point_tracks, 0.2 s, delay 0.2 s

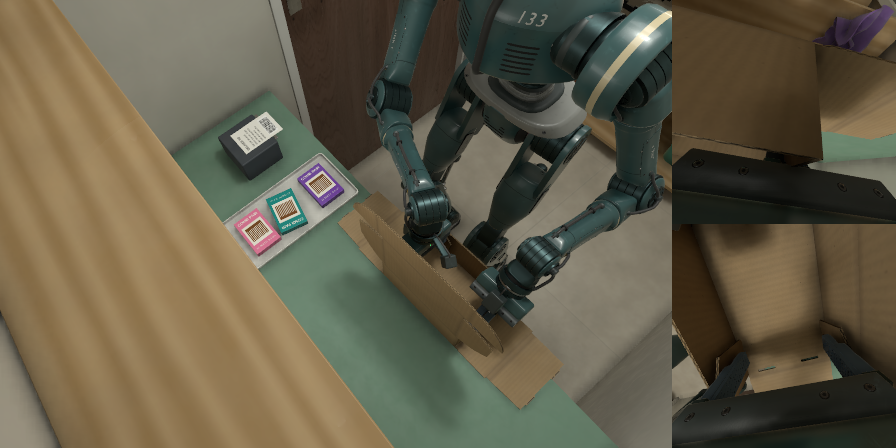R 188 79 1073, 8 53 85, -77 58 -29, 102. L 287 212 1008, -41 73 55, 64 66 -40, 2. Base. Camera 1060, -10 -43 -90
0: (423.7, 230.9, 0.971)
1: (439.2, 242.7, 1.090)
2: (399.7, 275.6, 1.055)
10: (508.0, 287.0, 0.942)
11: (477.1, 328.9, 1.003)
12: (469.0, 320.9, 1.012)
base: (0.000, 0.000, 0.000)

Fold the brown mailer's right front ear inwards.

0: (422.2, 230.5, 0.972)
1: (436.7, 243.6, 1.089)
2: (400.4, 273.9, 1.058)
10: (508.0, 287.8, 0.951)
11: (476.0, 328.4, 1.013)
12: (469.0, 321.1, 1.021)
